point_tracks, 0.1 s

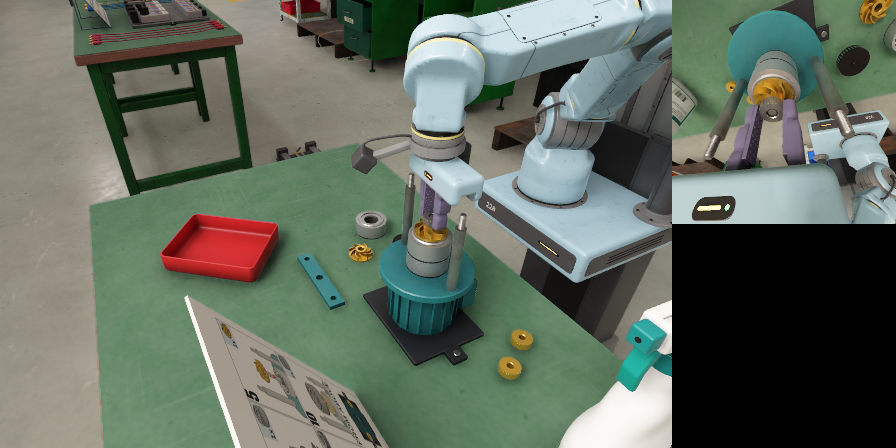R 126 -20 615, 3 81 58, -35 -54 77, 23. Camera 1364, -2 -81 -58
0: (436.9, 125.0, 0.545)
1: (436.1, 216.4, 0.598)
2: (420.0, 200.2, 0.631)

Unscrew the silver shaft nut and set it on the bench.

0: (434.2, 126.5, 0.542)
1: (431.6, 212.4, 0.606)
2: (419.1, 207.0, 0.617)
